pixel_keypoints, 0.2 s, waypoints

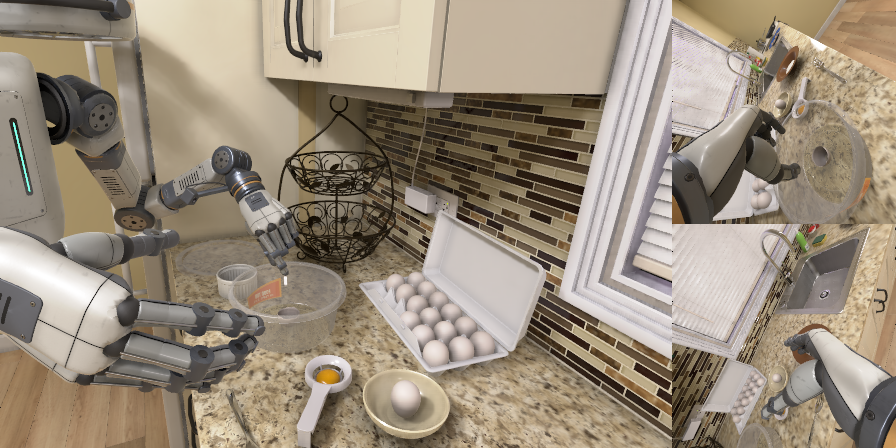R -104 45 323, 57 1 82, 68 55 -48, 96, tips 15 -12 123, 21 106 124, 4 106 125, -13 107 122, -28 104 102. L -109 74 776, 34 89 30, -40 -15 90, 35, tips 15 -12 125, 15 -82 125, 6 -44 74, -10 -40 66, -22 -39 60. Camera 477, 3 -94 -34

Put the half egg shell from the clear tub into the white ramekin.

R183618500 L415475498438556503446568496t500500500i500500500m500500500r500500500l500500500
